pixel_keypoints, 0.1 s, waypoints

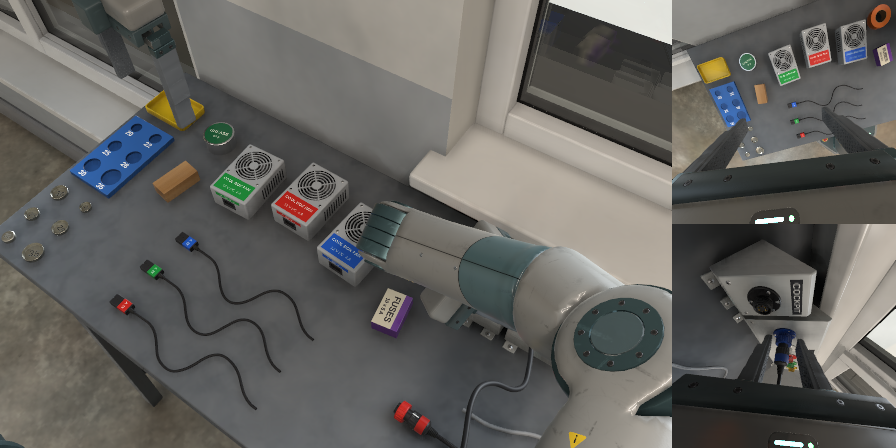R 279 119 849, 82 40 40, 54 -77 -34, 42. L -240 -175 849, 6 58 81, 70 56 -45, 128. Base. Camera 858, -6 -58 -81

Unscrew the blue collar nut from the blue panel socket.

R655568492691652503729614499 L288185500351340500287263500 B500500500
